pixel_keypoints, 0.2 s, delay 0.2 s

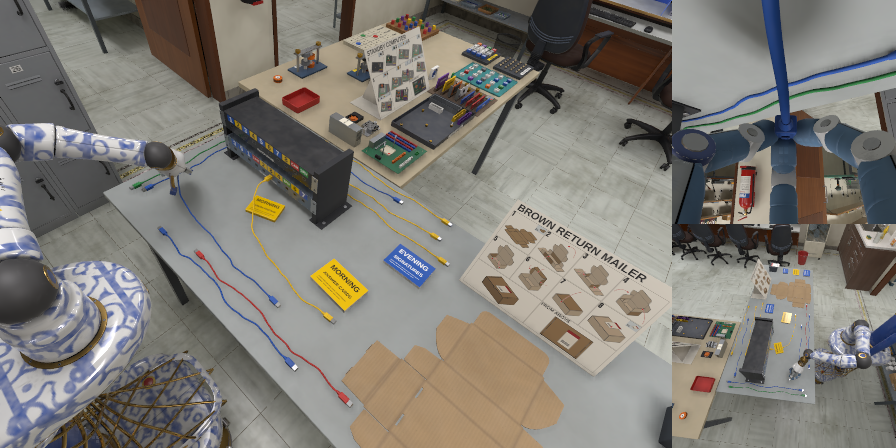R -537 -194 1212, -21 -3 98, -90 -39 -20, 6, tips 0 -13 145, 12 8 145, -4 2 145. Base. Camera 944, 8 -64 -77

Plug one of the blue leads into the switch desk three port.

R319378533341390529338385534t501515492i483486488m515491489 B500500500
